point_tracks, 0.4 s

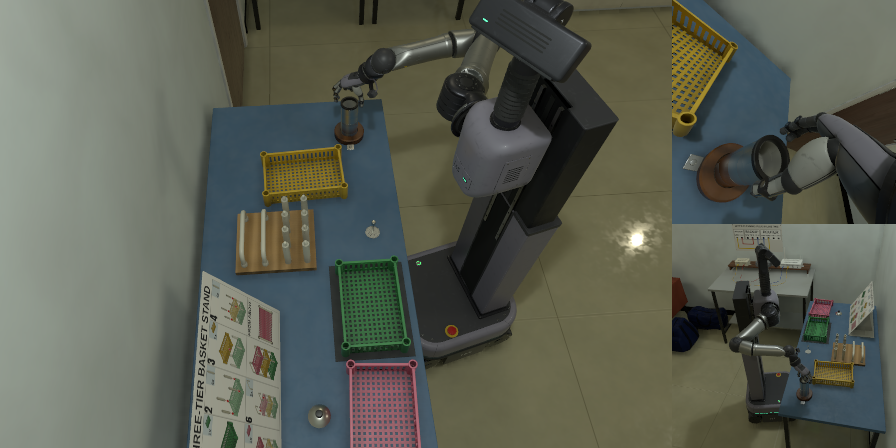R 41 -388 1645, 1 54 84, -93 -30 20, 68, tips 13 -1 105, 20 80 105, 5 79 105, -8 34 55. Base. Camera 1336, -1 -54 -84
0: (348.7, 70.1, 1.544)
1: (361.3, 103.6, 1.636)
2: (335.0, 96.5, 1.653)
3: (0.013, -0.001, 0.105)
4: (0.020, 0.080, 0.105)
5: (0.005, 0.079, 0.105)
6: (-0.008, 0.034, 0.055)
base: (0.000, 0.000, 0.000)

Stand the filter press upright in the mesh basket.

0: (349.0, 64.9, 1.527)
1: (361.8, 98.9, 1.619)
2: (335.1, 91.9, 1.637)
